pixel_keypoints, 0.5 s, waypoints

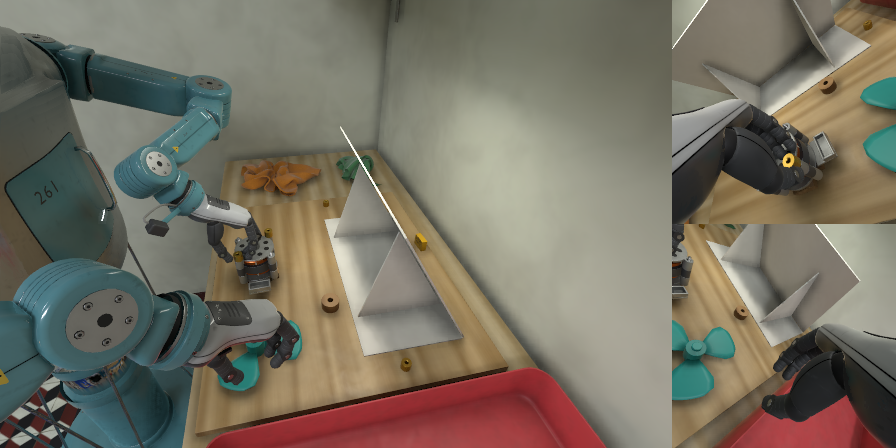R -101 174 403, 0 80 60, 82 -34 46, 32, tips 15 23 124, 24 70 125, 6 70 126. L -195 59 645, 0 81 59, -91 24 -33, 21, tips 15 -29 124, 24 -65 126, 6 -64 125. Base. Camera 547, 1 -80 -60

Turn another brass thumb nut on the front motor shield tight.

R401611499t500500500i500500500m500500500 L390467500394546503409540498t500495500i500506500m500504500 B500500500
